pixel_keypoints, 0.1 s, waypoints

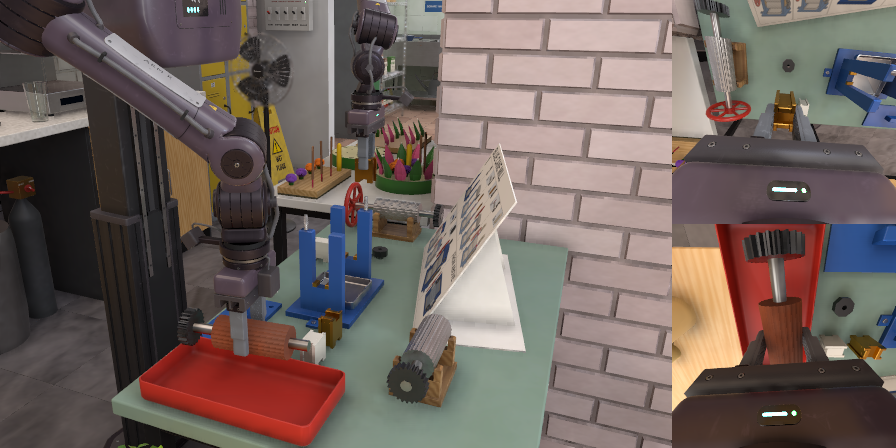R -127 166 881, 0 94 35, 30 -33 90, 49. L 67 -137 1329, 1 94 35, -39 32 -86, 26. Base. Camera 552, 0 -94 -35

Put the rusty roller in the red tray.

R403571483396699489417668478 L530325501527407509530404492 B500500500
